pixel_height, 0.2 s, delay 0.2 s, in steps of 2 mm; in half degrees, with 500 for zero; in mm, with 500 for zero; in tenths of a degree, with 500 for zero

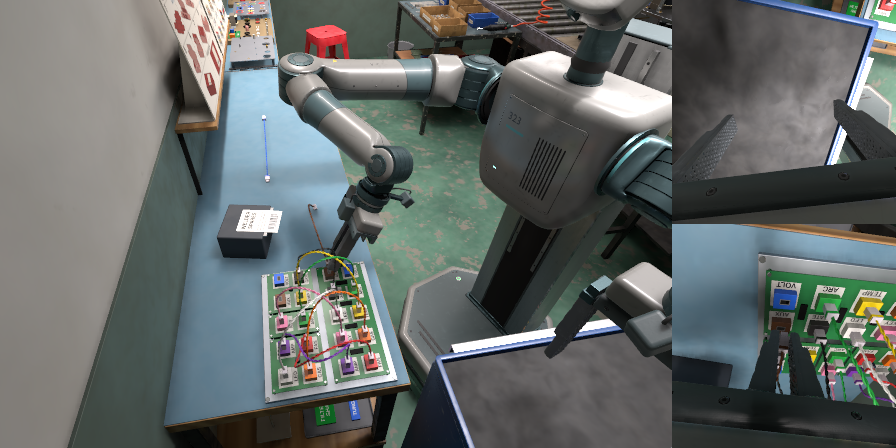R -11 643 540, -41 90 -15, 15 -9 -98, 13. L 309 446 170, 0 100 0, -47 0 88, 128. Base. Camera 1509, -1 70 72, 100 1 0

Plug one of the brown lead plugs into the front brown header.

R332260433500500500487 L607396531 B500500500
